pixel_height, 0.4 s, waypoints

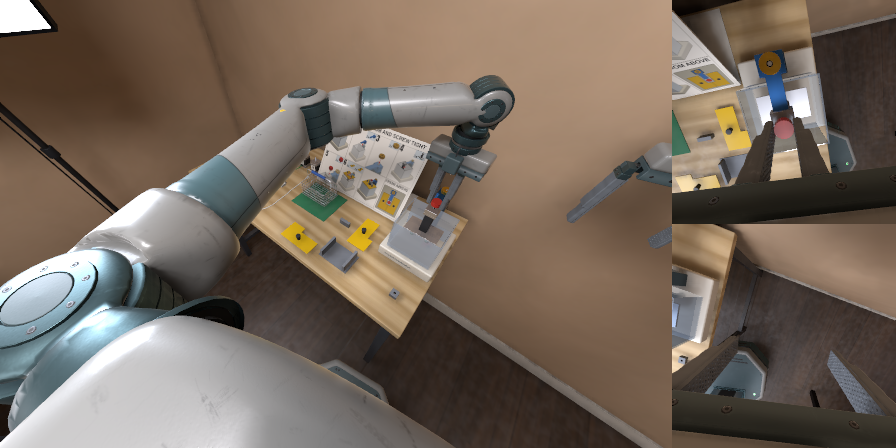R 574 366 286, 0 100 0, 88 0 -47, 128. L 277 439 435, 0 100 0, 73 0 -68, 26. Base. Head 28 51. Camera 681, 0 78 63, 100 0 0

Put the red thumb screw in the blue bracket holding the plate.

R613226315500500500500 L435202233500500500490 B500499500 E498499
